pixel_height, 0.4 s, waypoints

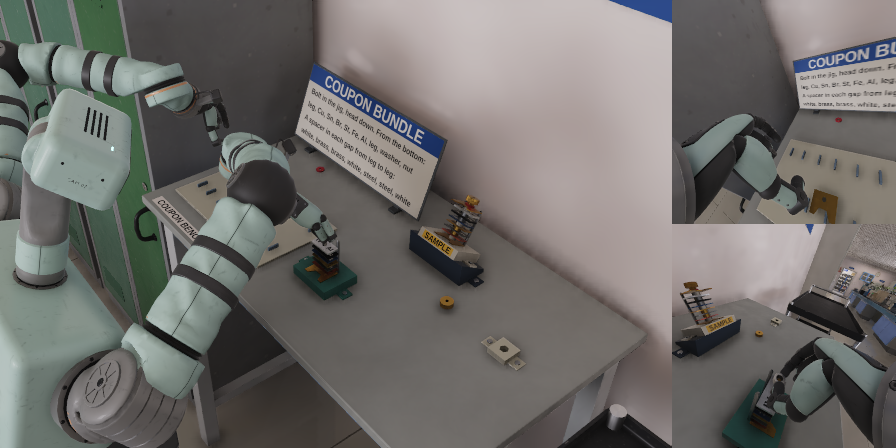R -21 842 1056, 38 89 24, 61 -5 -79, 4, tips 15 27 90, 15 49 92, 5 37 56. L -219 782 1299, 37 93 -2, -4 0 -100, 35, tips 13 -7 94, 12 -72 94, 6 -37 62. Base. Camera 937, 0 61 79, 100 0 0

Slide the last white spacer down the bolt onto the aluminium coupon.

R324241082500500500496t500502499i500497499m500500500 L224135154500500500499t500500500i500500500m500501499 B500500500
